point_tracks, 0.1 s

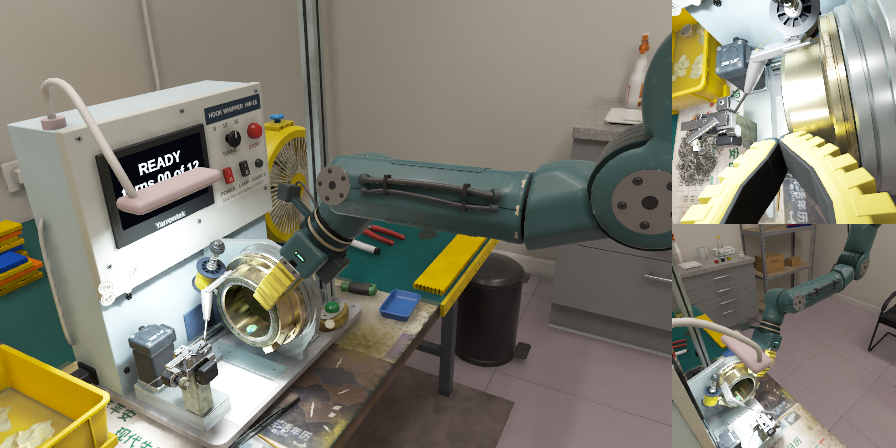R -97 105 746, -61 66 43, 39 -23 89, 0. Camera 1336, -4 -91 -40
0: (316.5, 242.5, 0.695)
1: (261.9, 300.5, 0.738)
2: (269.1, 295.5, 0.755)

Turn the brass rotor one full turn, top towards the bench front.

0: (330.0, 267.3, 0.694)
1: (269.6, 316.5, 0.740)
2: (276.6, 310.8, 0.758)
